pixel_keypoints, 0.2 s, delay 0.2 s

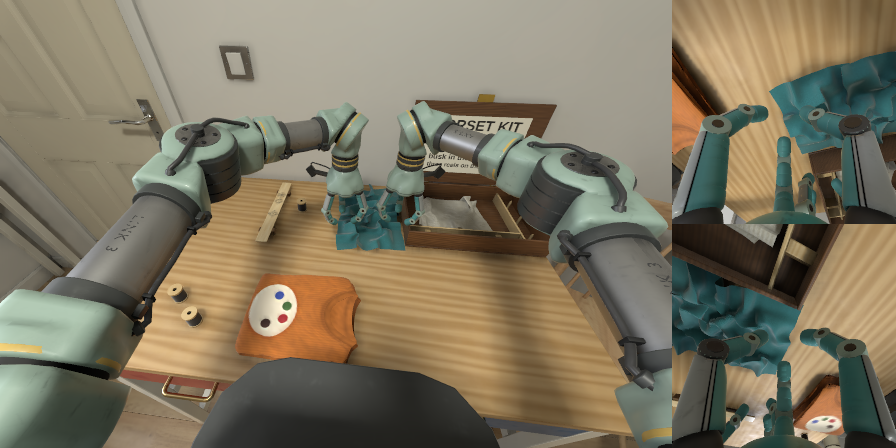R 166 -24 674, 0 73 68, -23 66 -71, 42, tips 0 -29 147, 26 15 147, -25 15 147. L 20 -23 674, 0 73 68, -10 -68 73, 42, tips 0 29 147, 25 -15 147, -25 -14 147. Base. Camera 553, 0 -73 -68

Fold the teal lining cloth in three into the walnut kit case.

R568447536559488535560514528t500500500i500500500m500500501 L510447540507490530509510541t500500500i500500500m500500500 B500500500
